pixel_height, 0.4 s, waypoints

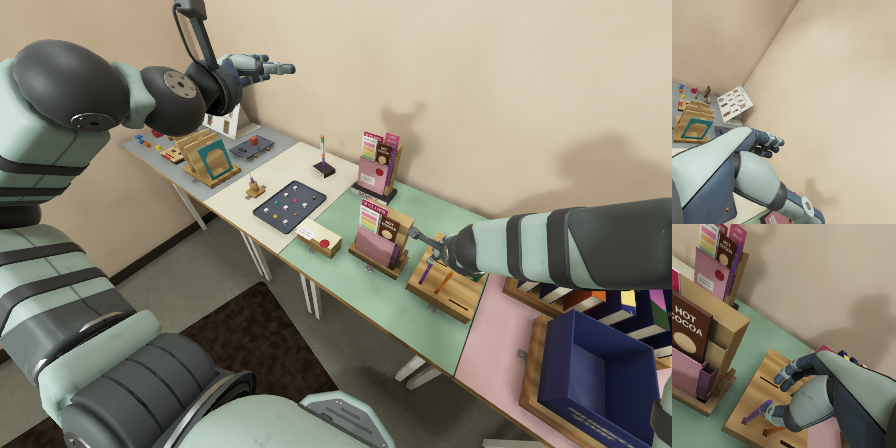R 242 486 325, -19 97 18, 71 1 70, 25, tips 12 20 105, 20 58 105, 5 58 105, -9 34 55. L -101 121 459, 81 7 58, 58 -11 -81, 81, tips 13 10 103, 18 -89 104, 3 -89 105, -11 -90 102. Base. Camera 673, 0 75 66, 100 0 0

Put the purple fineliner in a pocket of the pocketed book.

R430263153499501499501t500500500i500500500m500500500r500500500 L274064553500500500500 B500500500
